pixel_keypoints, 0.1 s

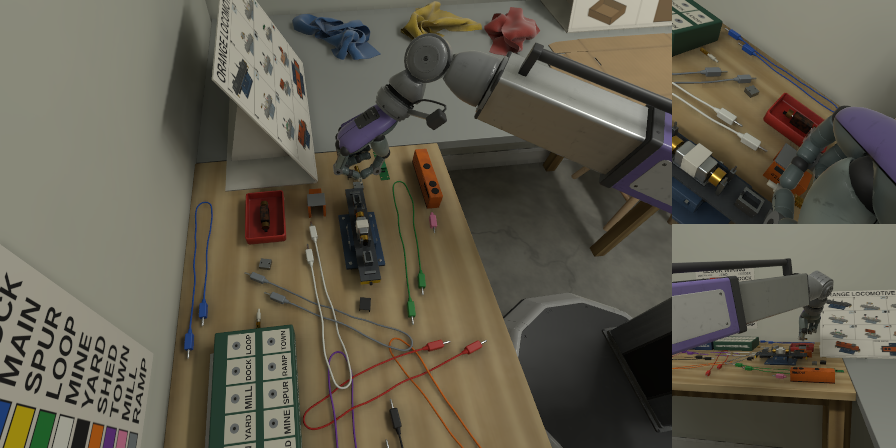R 42 -82 704, 3 70 72, -97 18 -14, 0, tips 18 39 103, 20 54 103, 7 32 72, -8 29 66, -17 31 59. Base. Camera 625, 0 -56 -83

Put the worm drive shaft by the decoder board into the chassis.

R525361484529449481517450482t500503498i500498498m500500500r500500499l501500501 B500500500
